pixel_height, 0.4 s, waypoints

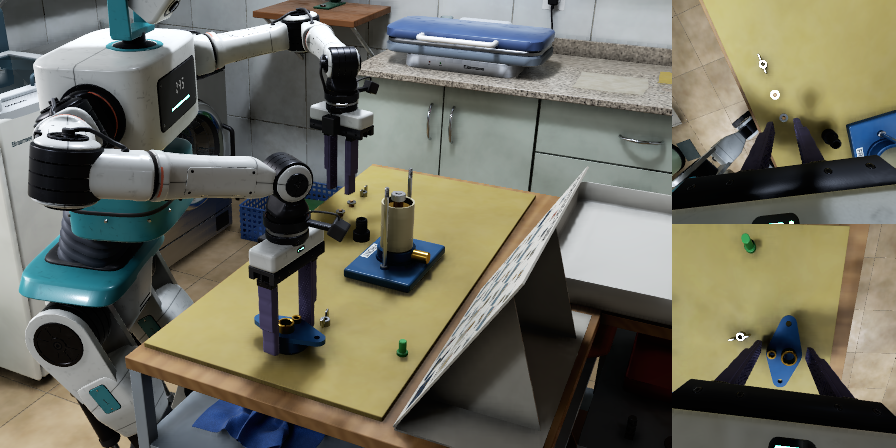R -68 679 1055, 0 100 0, -55 0 -84, 82. L 14 634 1549, 0 100 0, 79 0 -61, 36. Base. Camera 713, 0 42 91, 100 -1 0

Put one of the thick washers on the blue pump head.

R289333030500500500460 L340184079 B500500500
